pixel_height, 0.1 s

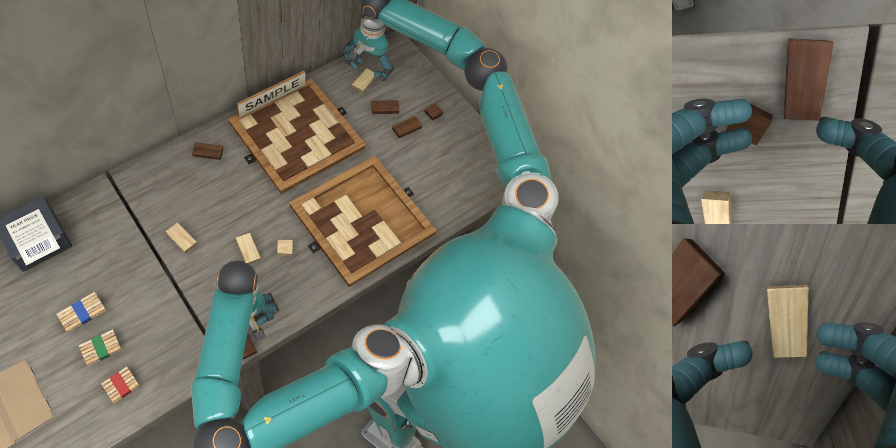R 151 1373 1183, 0 100 -1, -82 1 57, 43, tips 0 -31 130, 12 30 131, -12 30 131. L -122 1377 484, 0 100 -1, -88 0 -47, 44, tips 0 31 130, 12 -30 131, -12 -30 131. Base. Camera 1423, 4 88 47, 100 -5 0

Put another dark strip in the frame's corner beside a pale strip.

R365073036501500501501t500500500i500500500m500500500 L242335034501500500501t500501500i500500500m500500500 B500500500
